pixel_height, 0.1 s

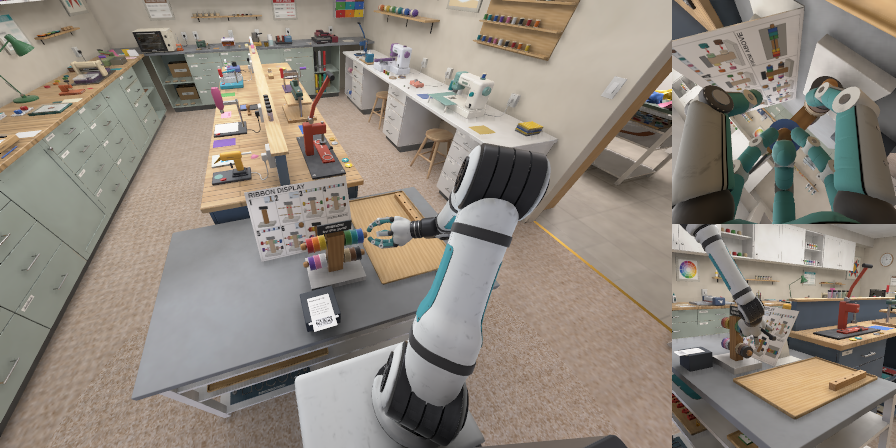R 132 650 590, -83 46 30, -35 -2 -94, 45, tips 0 -53 147, 50 -17 147, 10 14 148, 13 -17 94, -14 -5 147. Base. Camera 844, 0 71 70, 100 0 0

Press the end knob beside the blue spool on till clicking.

R371233194500500500504t500500500i500500500m504505500r500500500l494498500
